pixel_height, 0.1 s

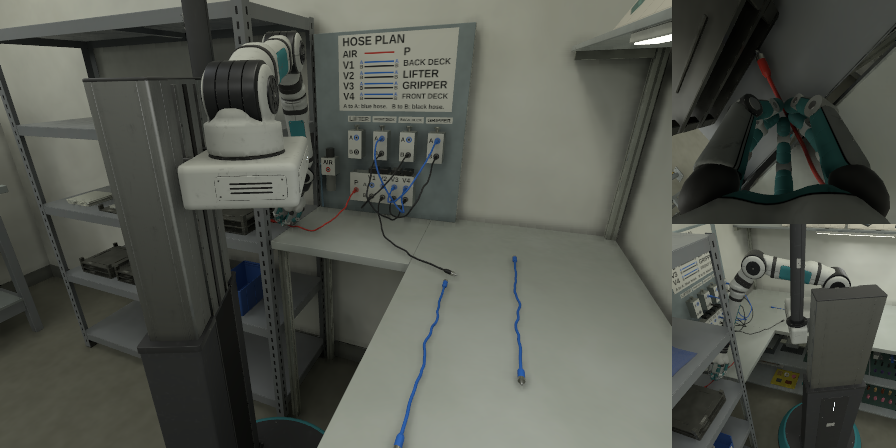R -214 513 1331, -40 85 35, 64 53 -56, 12, tips 0 -14 147, 13 -4 147, 8 11 147, -9 11 147, -13 -4 146. Base. Camera 530, -1 37 93, 100 2 0

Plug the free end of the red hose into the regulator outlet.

R283219017500500500513t500492500i508497500m499509497r502509497l492497500 B500500500
